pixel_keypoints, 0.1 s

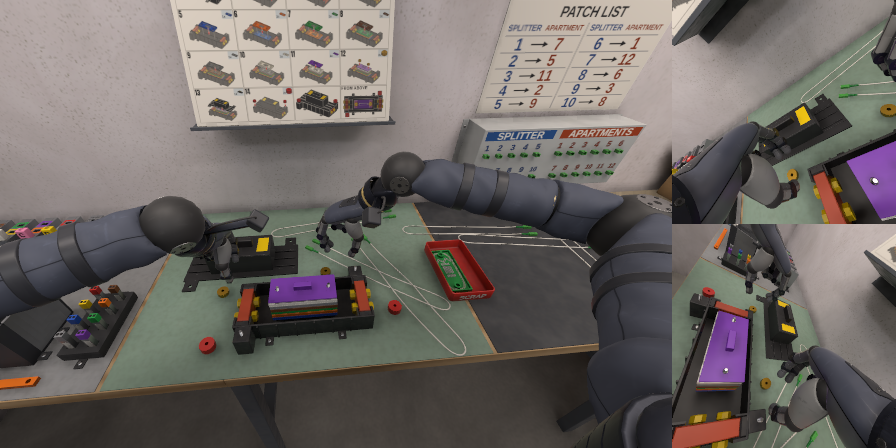R 9 53 593, 0 78 62, -91 -26 32, 38, tips 15 21 124, 24 74 125, 6 74 125, -10 40 66, -22 39 60. L -216 87 553, 0 78 63, 23 61 -76, 38, tips 15 -20 124, 24 -73 125, 6 -73 125, -10 -41 66, -22 -39 59. Base. Head -20 39. Camera 518, 0 -78 -62

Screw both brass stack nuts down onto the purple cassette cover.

R490479556500547553480537548t500500500i499500500m499500500r500500501l500500500 L364507549380588545382558540t500500500i500500500m500500500r500500500l500500499 B500500500
